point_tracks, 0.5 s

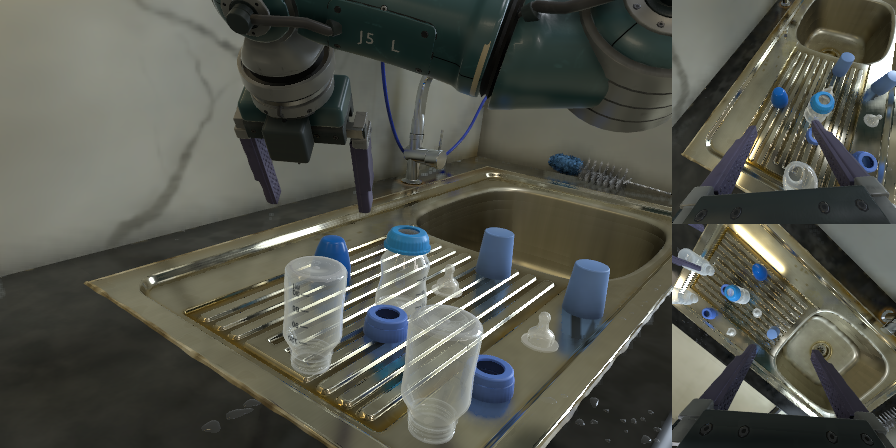R 211 -232 718, -16 95 26, 9 -24 97, 80. L -17 -28 550, 11 54 83, 98 10 -20, 80. Camera 297, 6 -94 -33
0: (527.2, -66.8, 0.688)
1: (511.6, 34.2, 0.670)
2: (496.5, 39.7, 0.767)
10: (295.8, 104.2, 0.450)
11: (368.3, 198.5, 0.541)
12: (267.1, 188.8, 0.560)

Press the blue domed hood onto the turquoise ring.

0: (527.1, -66.7, 0.688)
1: (511.6, 34.2, 0.670)
2: (496.4, 39.8, 0.767)
10: (296.8, 96.9, 0.522)
11: (368.3, 179.1, 0.608)
12: (283.1, 164.8, 0.640)
